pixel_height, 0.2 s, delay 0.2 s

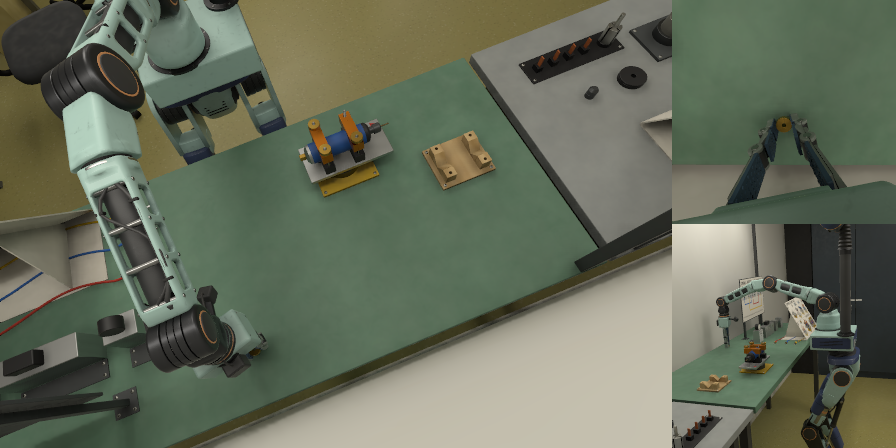R -245 751 36, 0 100 0, 80 0 60, 24. Base. Camera 789, -10 93 36, 99 11 0

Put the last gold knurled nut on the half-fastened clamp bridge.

R246314108500500500477 B500500500
